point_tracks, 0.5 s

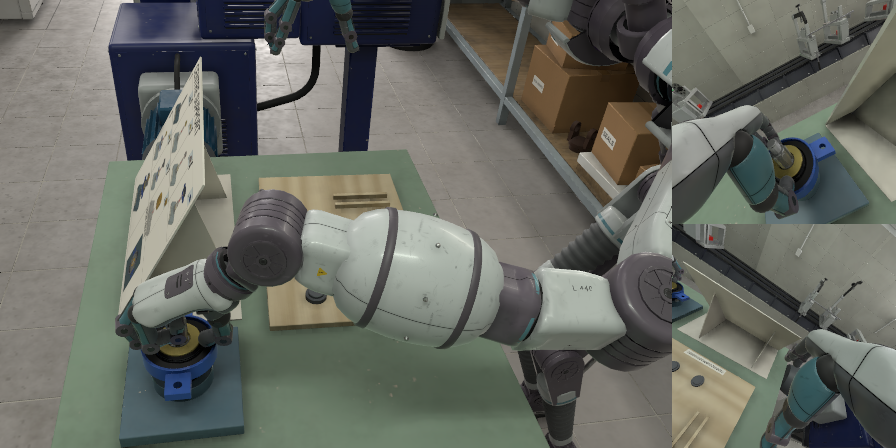R -40 -331 1175, -5 79 61, -99 5 -15, 119, tips 21 -14 152, 30 130 154, 6 130 155. L -209 161 852, -9 70 71, 98 -5 17, 32, tips 23 -22 137, 24 -93 139, 9 -55 81. Base. Camera 1658, 5 -79 -61
0: (315.4, -24.1, 1.102)
1: (350.4, 42.7, 1.186)
2: (275.2, 43.2, 1.165)
3: (0.021, -0.014, 0.152)
4: (0.030, 0.130, 0.154)
5: (0.006, 0.130, 0.155)
10: (169.4, 286.7, 0.767)
11: (197.5, 342.3, 0.856)
12: (157.6, 345.4, 0.847)
13: (0.023, -0.022, 0.137)
14: (0.024, -0.093, 0.139)
15: (0.009, -0.055, 0.081)
base: (0.000, 0.000, 0.000)

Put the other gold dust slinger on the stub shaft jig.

0: (315.4, -24.1, 1.102)
1: (350.4, 42.7, 1.186)
2: (275.2, 43.1, 1.165)
10: (170.2, 287.6, 0.769)
11: (200.2, 342.8, 0.858)
12: (156.8, 346.2, 0.848)
13: (0.022, -0.019, 0.143)
14: (0.023, -0.096, 0.145)
